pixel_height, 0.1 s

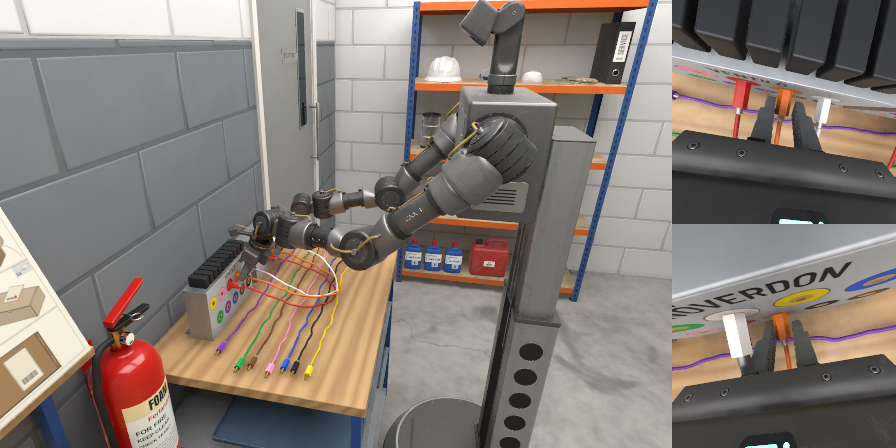R -218 713 1401, -45 89 10, 23 1 97, 22. L -284 651 1113, -46 88 11, 23 0 97, 22. Base. Camera 771, 0 40 92, 100 0 0

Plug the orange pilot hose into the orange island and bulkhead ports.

R279248062500500500508 L245273123500500500508 B500500500
